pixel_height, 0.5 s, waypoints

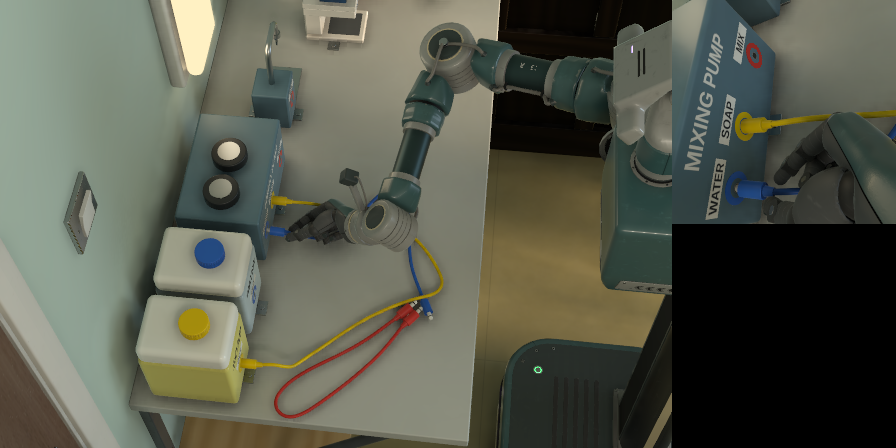R -148 1688 1047, -89 43 -14, 11 50 86, 4, tips 15 32 125, 16 60 126, 6 43 74, -10 40 68, -22 39 59. Base. Camera 1736, -4 85 53, 100 4 0

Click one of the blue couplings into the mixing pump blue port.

R291231047500501500496t501512497i502488497m500500499r500501496l500500499 B500500500
